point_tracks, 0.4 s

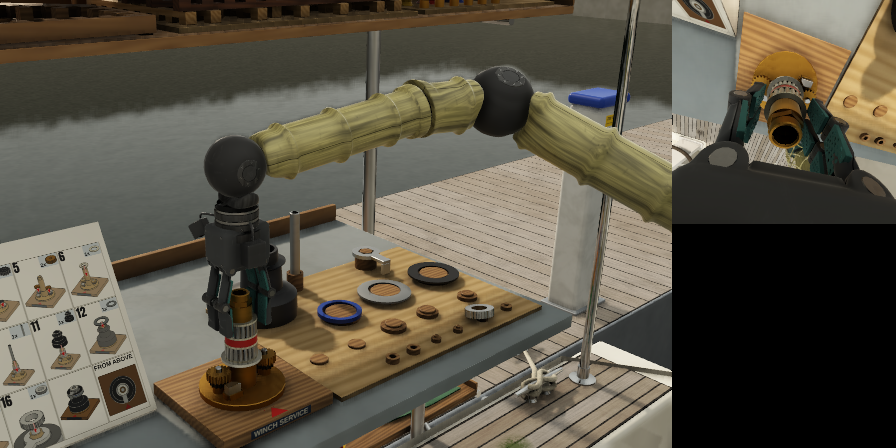R -144 136 1176, -1 94 34, 75 -21 62, 56. Camera 684, 1 -94 -34
0: (236.6, 239.3, 1.136)
1: (217.5, 321.6, 1.153)
2: (259.5, 307.1, 1.200)

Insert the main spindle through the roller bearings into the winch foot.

0: (236.1, 223.3, 1.127)
1: (216.7, 306.4, 1.145)
2: (259.1, 292.5, 1.192)
